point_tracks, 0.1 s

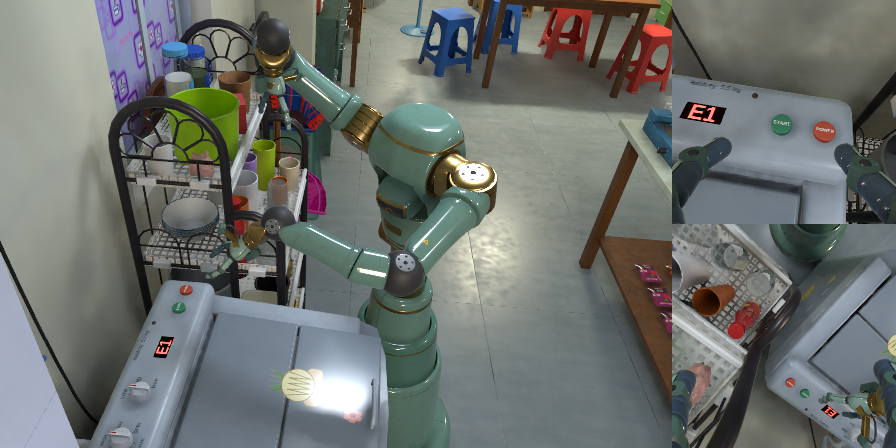R -128 -220 1194, -5 79 61, 65 49 -58, 83, tips 0 -50 96, 0 49 97. L -251 82 1155, -81 48 32, -4 -61 79, 50, tips 0 30 96, 0 -31 97. Camera 1864, 5 -79 -61
0: (272.4, 62.0, 1.121)
1: (259.4, 108.2, 1.224)
2: (288.5, 127.0, 1.164)
3: (0.000, -0.050, 0.096)
4: (0.000, 0.049, 0.097)
10: (256.3, 235.4, 1.116)
11: (212.6, 252.2, 1.183)
12: (208.2, 275.4, 1.127)
13: (0.000, 0.030, 0.096)
14: (0.000, -0.031, 0.097)

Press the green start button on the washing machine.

done
